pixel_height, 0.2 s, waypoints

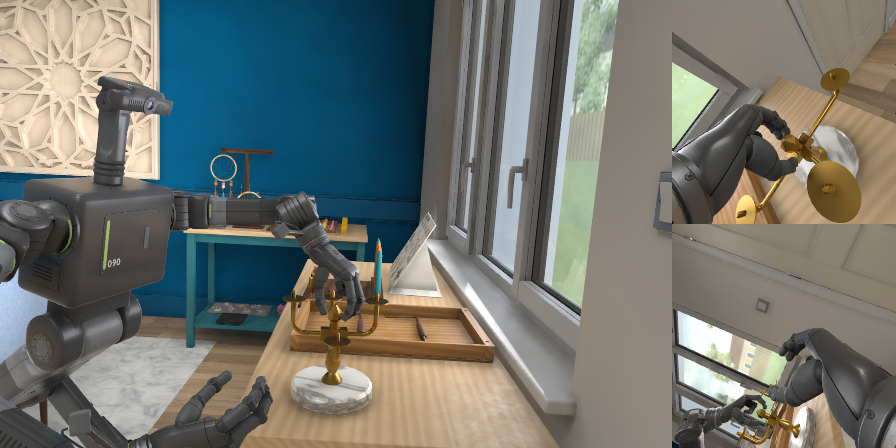R -119 331 661, 44 -42 80, 86 -5 -50, 50, tips 15 14 125, 24 79 125, 6 79 125, -10 40 66, -21 39 59. L 14 321 976, 0 100 0, -91 0 42, 37, tips 15 -21 124, 24 -73 125, 6 -73 125, -10 -40 66, -21 -39 60. Base. Camera 499, 1 14 99, 100 -5 0

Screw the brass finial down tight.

R241383168500500500499t500500500i500500500m500500500r500501500l500500500 L335311178500500500501t500500500i500500500m500500500r500500500l500500500 B500500500
